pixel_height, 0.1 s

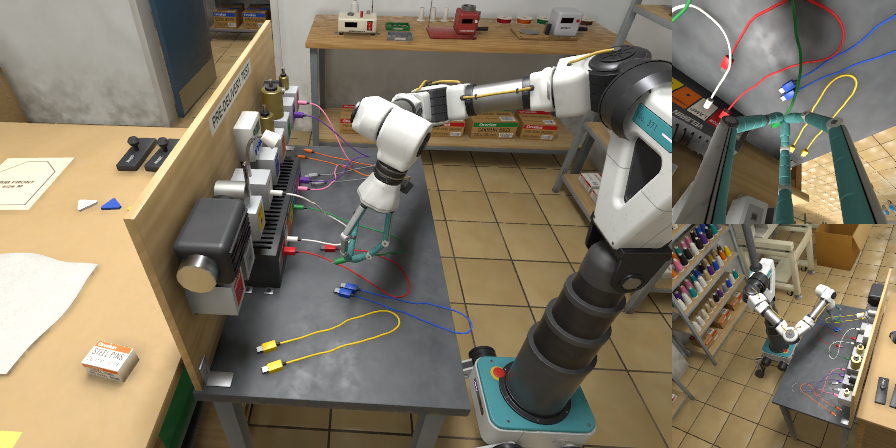R 38 621 633, -30 95 -7, 18 -2 -98, 1, tips 0 -7 200, 4 5 199, -5 5 198. Base. Camera 740, 0 64 77, 100 -1 0

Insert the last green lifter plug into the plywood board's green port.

R372235141500503495499t500507498i494494497m504495498 B500500500
